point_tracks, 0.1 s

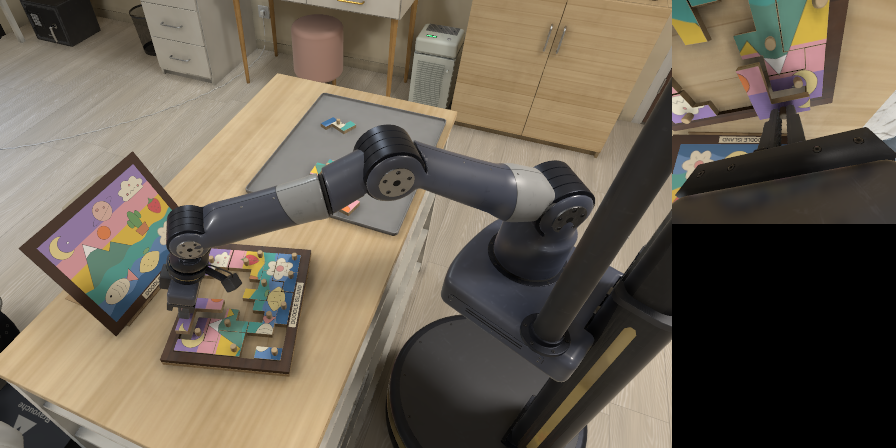R -293 165 915, -25 68 69, 2 72 -70, 10. Base. Camera 1645, 0 -69 -72
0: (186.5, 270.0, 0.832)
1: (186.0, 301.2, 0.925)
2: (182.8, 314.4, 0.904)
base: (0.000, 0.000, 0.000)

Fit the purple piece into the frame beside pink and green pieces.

0: (186.7, 272.8, 0.834)
1: (186.1, 305.1, 0.925)
2: (183.7, 313.8, 0.911)
